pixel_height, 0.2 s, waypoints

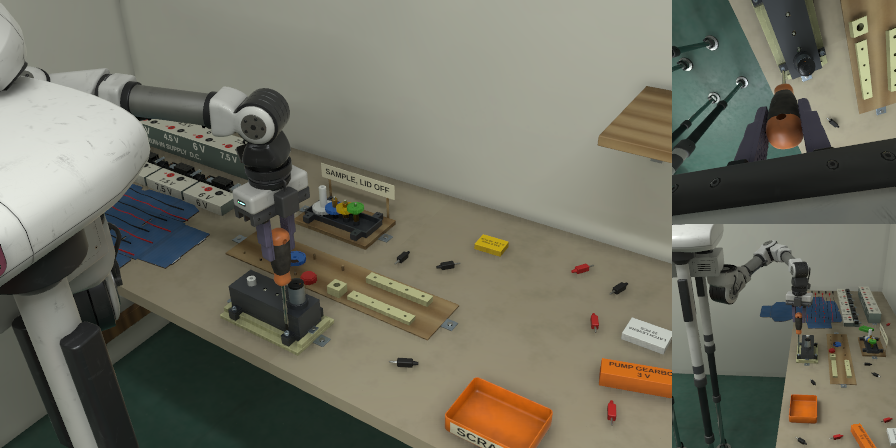R -133 681 988, 0 100 -1, 72 0 70, 31. Camera 892, -3 55 84, 100 6 0

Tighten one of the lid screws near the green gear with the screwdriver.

R279245211500439500491
